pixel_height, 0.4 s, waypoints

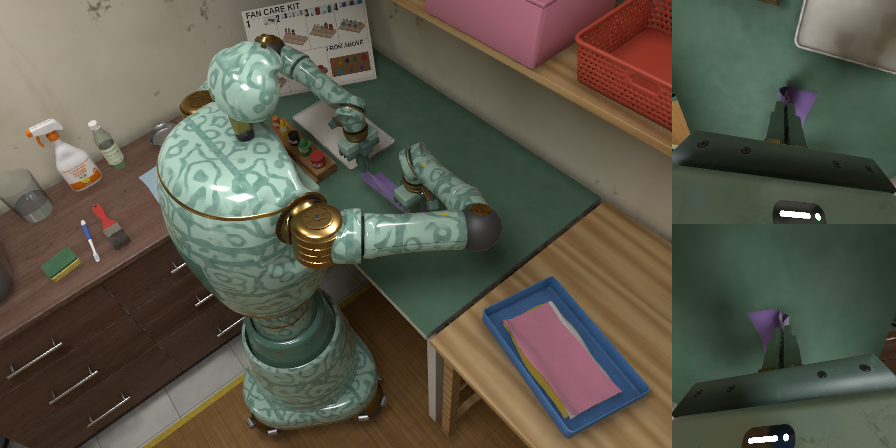R 48 1164 918, -4 100 6, -81 0 -59, 3. L -86 1165 1099, 6 100 -7, 81 0 59, 3. Base. Camera 1237, -11 79 61, 99 14 0

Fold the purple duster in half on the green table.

R406224042499500500501 L356179041501500500501 B500500500
